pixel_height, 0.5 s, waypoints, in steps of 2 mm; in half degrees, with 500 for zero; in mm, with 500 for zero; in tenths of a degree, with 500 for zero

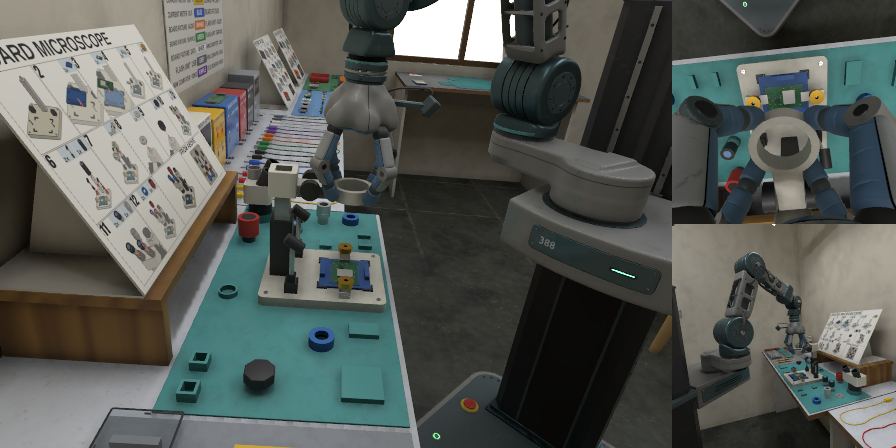R 44 258 670, -2 100 0, -78 -2 -62, 57, tips 0 -38 156, 38 0 157, 0 38 157, -38 0 157. Base. Camera 1215, 3 43 90, 100 -7 0

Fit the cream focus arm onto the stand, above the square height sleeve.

R351188477500500501485t500531486i454500474m500454474r548500472 B500500500
